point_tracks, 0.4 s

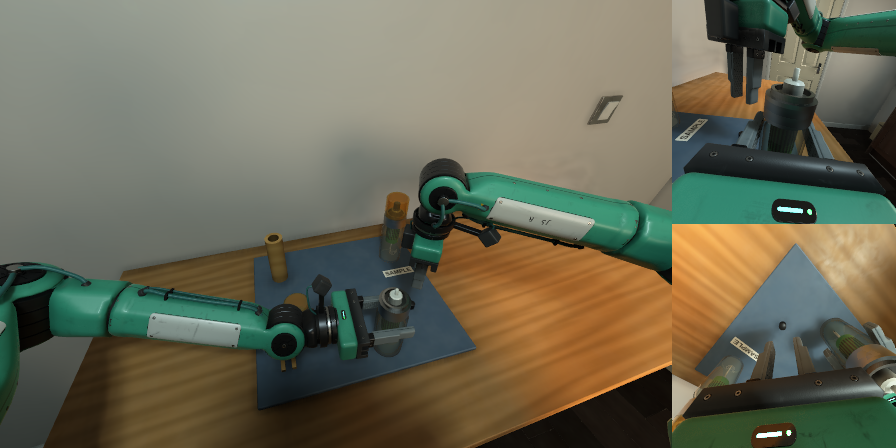R 170 107 556, 0 80 59, -36 56 -75, 28. L 117 167 496, 99 -7 14, 16 59 -79, 57. Camera 532, 0 -80 -60
0: (429.7, 229.0, 0.485)
1: (419.2, 267.3, 0.574)
2: (416.1, 283.7, 0.538)
10: (334.5, 323.0, 0.478)
11: (407.0, 333.8, 0.465)
12: (392.4, 297.6, 0.526)

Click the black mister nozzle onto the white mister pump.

0: (424.6, 250.5, 0.517)
1: (411.3, 283.3, 0.607)
2: (416.3, 300.9, 0.569)
10: (334.6, 323.1, 0.479)
11: (406.4, 331.7, 0.468)
12: (393.3, 299.3, 0.523)
